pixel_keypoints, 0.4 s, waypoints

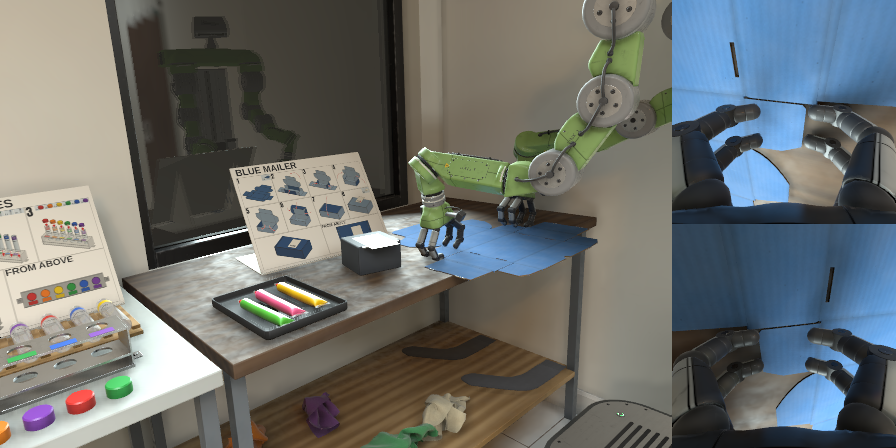R 558 11 1565, -12 99 9, -77 -4 -64, 47, tips 18 -32 130, 18 31 130, -18 31 130, -18 -31 130. L 293 79 1363, 25 90 37, -74 42 -52, 47, tips 19 31 130, 18 -31 130, -18 -31 130, -18 31 130. Base. Camera 426, -7 -97 -24

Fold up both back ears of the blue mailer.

R681448501681506502668504498t501500502i500501500m500500500r500500500 L598482506597551504614532507t499505503i500500500m500500500r500500501 B500500500
